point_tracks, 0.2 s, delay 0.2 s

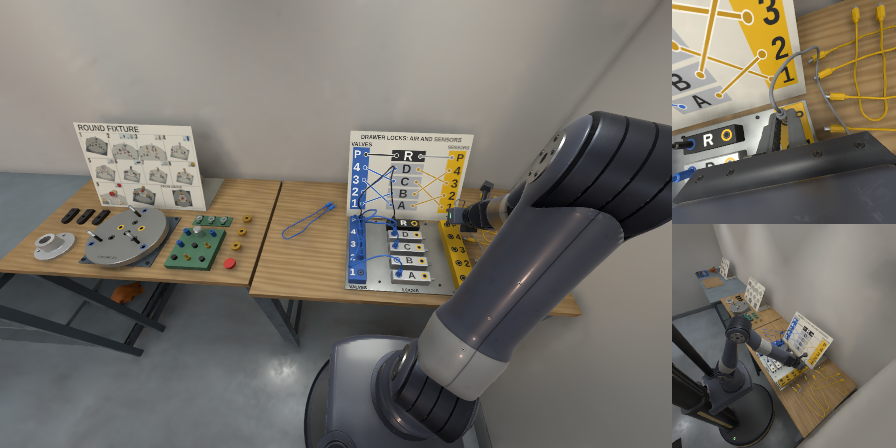R 387 -19 758, 5 2 100, 100 4 -5, 13. Base. Camera 663, 0 -63 -78
0: (472.5, 215.3, 0.638)
1: (447.5, 217.2, 0.759)
2: (457.7, 217.5, 0.757)
base: (0.000, 0.000, 0.000)

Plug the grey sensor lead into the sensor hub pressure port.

0: (472.6, 215.0, 0.638)
1: (449.5, 217.0, 0.758)
2: (455.7, 217.2, 0.757)
